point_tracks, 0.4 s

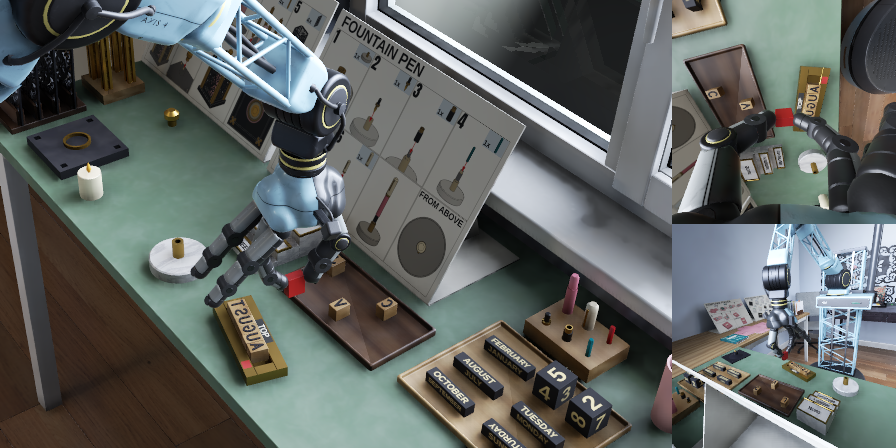R -54 65 1514, -7 79 61, -92 19 -35, 21, tips 0 -23 176, 30 125 156, 0 22 178, -30 125 156. Camera 1113, 4 -79 -62
0: (299.3, 199.7, 1.441)
1: (309.3, 268.2, 1.521)
2: (280.8, 274.4, 1.507)
3: (0.000, -0.023, 0.176)
4: (0.030, 0.125, 0.156)
5: (0.000, 0.022, 0.178)
6: (-0.030, 0.125, 0.156)

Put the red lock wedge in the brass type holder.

0: (274.4, 231.9, 1.410)
1: (279.7, 302.3, 1.486)
2: (260.1, 304.6, 1.479)
3: (0.000, -0.016, 0.173)
4: (0.030, 0.125, 0.157)
5: (0.000, 0.010, 0.174)
6: (-0.030, 0.125, 0.157)
